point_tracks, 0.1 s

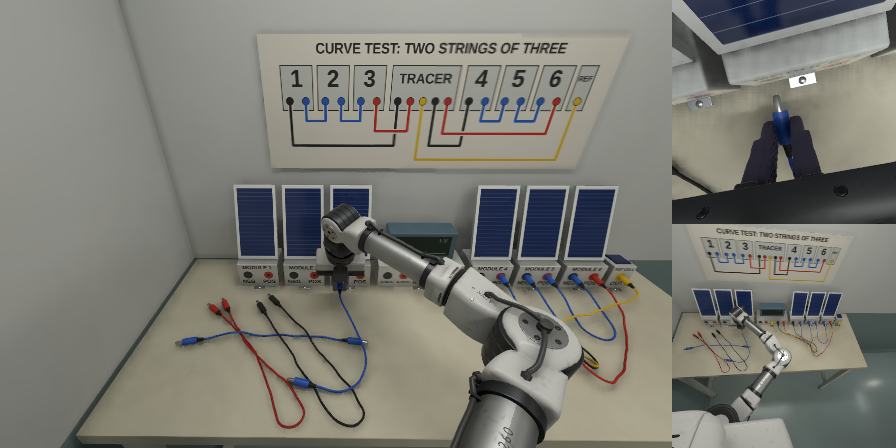R 10 157 757, 0 71 71, 100 1 0, 14. Base. Head 0 30. Camera 563, 0 -87 -50
0: (339.6, 254.7, 0.673)
1: (332.3, 284.3, 0.757)
2: (345.5, 284.4, 0.757)
base: (0.000, 0.000, 0.000)
head: (0.000, 0.523)

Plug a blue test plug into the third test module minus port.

0: (339.5, 254.2, 0.674)
1: (335.0, 283.8, 0.759)
2: (342.7, 283.9, 0.759)
head: (0.002, 0.524)
